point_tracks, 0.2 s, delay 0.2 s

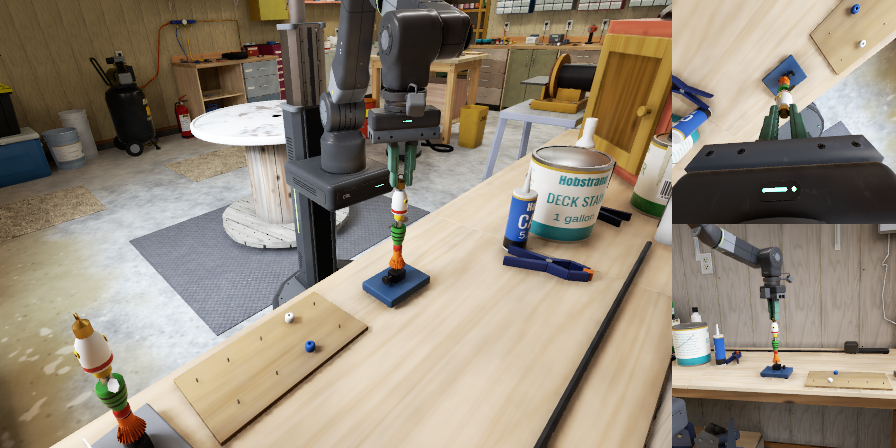R 115 -80 669, 4 88 47, -99 9 -8, 15. Camera 495, -4 -88 -48
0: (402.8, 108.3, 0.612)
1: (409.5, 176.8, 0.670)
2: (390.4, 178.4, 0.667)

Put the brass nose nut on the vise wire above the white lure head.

0: (402.9, 110.0, 0.614)
1: (406.4, 180.8, 0.662)
2: (393.6, 177.1, 0.680)
